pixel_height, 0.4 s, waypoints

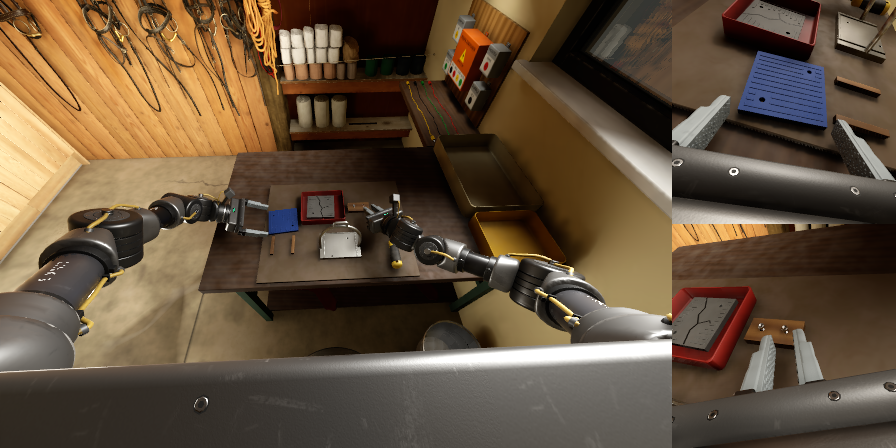R 122 662 520, -37 46 81, 91 1 41, 21. L -257 686 488, 86 50 13, 16 0 -99, 110. Base. Head -2 55. Camera 718, 0 82 57, 100 0 0

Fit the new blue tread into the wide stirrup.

R369208056 L267220023501500499500 B500500500
